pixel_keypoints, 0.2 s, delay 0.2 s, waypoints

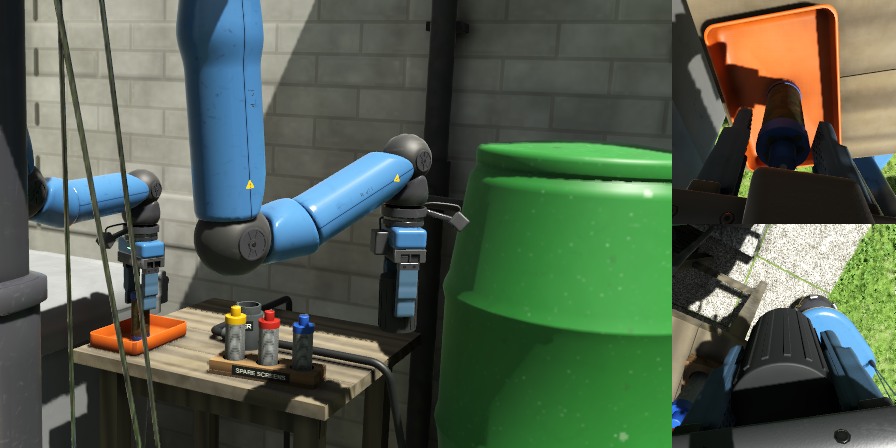R 96 122 1222, -4 99 16, 21 16 -96, 59. L -388 151 1565, -5 99 16, 71 14 -69, 52. Base. Camera 1297, 4 -99 -16

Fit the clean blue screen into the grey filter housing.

R565502500555607496567624504 L305502497316596497296586497 B500500500
